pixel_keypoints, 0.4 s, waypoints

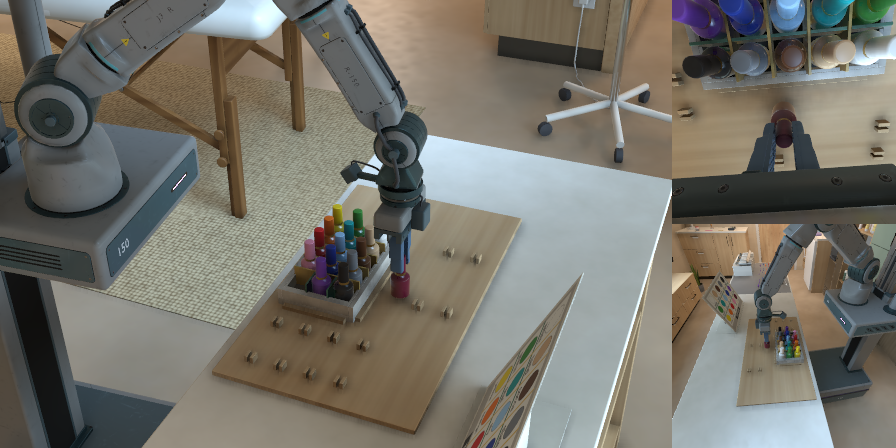R 104 59 1614, 3 83 56, 40 -52 75, 17. Base. Camera 1043, -3 -83 -56

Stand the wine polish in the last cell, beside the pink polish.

R545391470544495475548485468 B500500500
